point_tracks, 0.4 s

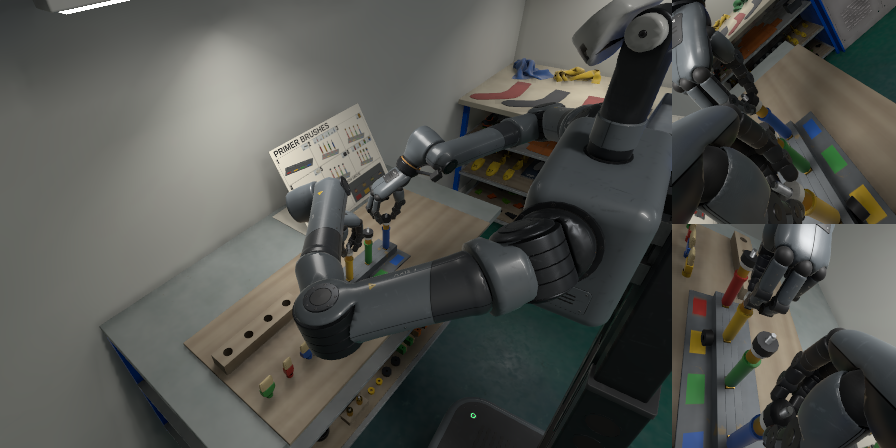R 138 -21 1161, 6 78 62, -97 18 -13, 19, tips 16 29 123, 25 66 125, 6 64 124, -13 42 57. L 32 63 1078, 5 78 63, -70 48 -53, 14, tips 17 -31 123, 25 -63 124, 6 -60 124, -13 -41 58. Camera 875, -6 -78 -63
0: (386.2, 178.1, 1.086)
1: (392.5, 214.0, 1.164)
2: (378.7, 216.6, 1.159)
3: (0.016, 0.029, 0.123)
4: (0.025, 0.066, 0.125)
5: (0.006, 0.064, 0.124)
6: (-0.013, 0.042, 0.057)
10: (345.7, 209.9, 1.003)
11: (342.8, 251.2, 1.069)
12: (352.1, 244.4, 1.087)
13: (0.017, -0.031, 0.123)
14: (0.025, -0.063, 0.124)
15: (0.006, -0.060, 0.124)
16: (-0.013, -0.041, 0.058)

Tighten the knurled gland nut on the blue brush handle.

0: (386.6, 177.6, 1.086)
1: (389.5, 216.1, 1.156)
2: (381.8, 213.2, 1.168)
3: (0.018, 0.040, 0.120)
4: (0.025, 0.060, 0.123)
5: (0.006, 0.060, 0.123)
10: (346.2, 209.8, 1.003)
11: (344.3, 247.9, 1.078)
12: (352.2, 247.2, 1.078)
13: (0.018, -0.041, 0.120)
14: (0.024, -0.057, 0.123)
15: (0.006, -0.057, 0.122)
16: (-0.013, -0.043, 0.057)
